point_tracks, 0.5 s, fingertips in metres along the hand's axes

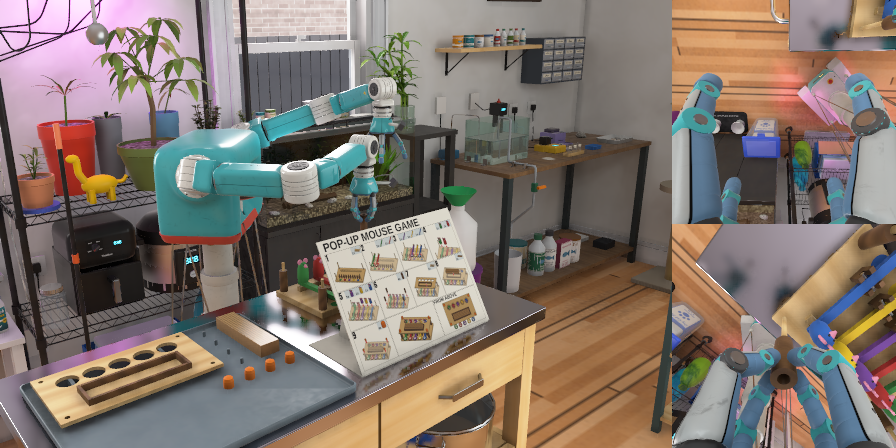R 84 -20 1915, 2 95 30, -75 21 -63, 15, tips 0 -14 123, 13 0 123, 0 15 123, -15 0 122. L 149 -221 2072, 2 96 29, -10 29 -95, 126, tips 0 73 123, 73 0 123, 0 -73 123, -73 0 123. Base. Camera 1625, -2 -96 -29
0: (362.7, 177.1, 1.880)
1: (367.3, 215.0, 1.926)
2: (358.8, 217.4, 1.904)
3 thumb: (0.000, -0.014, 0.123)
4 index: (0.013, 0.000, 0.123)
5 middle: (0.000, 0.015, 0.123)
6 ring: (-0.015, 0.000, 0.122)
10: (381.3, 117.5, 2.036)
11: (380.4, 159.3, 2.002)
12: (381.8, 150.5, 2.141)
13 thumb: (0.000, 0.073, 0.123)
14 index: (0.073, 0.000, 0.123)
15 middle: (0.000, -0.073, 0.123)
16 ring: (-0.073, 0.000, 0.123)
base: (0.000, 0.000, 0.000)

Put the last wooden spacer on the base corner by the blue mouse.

0: (362.8, 182.1, 1.885)
1: (365.8, 220.5, 1.925)
2: (361.0, 221.9, 1.913)
3 thumb: (0.000, 0.000, 0.115)
4 index: (-0.007, 0.000, 0.111)
5 middle: (-0.002, -0.005, 0.111)
6 ring: (0.001, 0.000, 0.114)
10: (381.3, 117.5, 2.036)
11: (380.3, 159.3, 2.002)
12: (381.8, 150.6, 2.141)
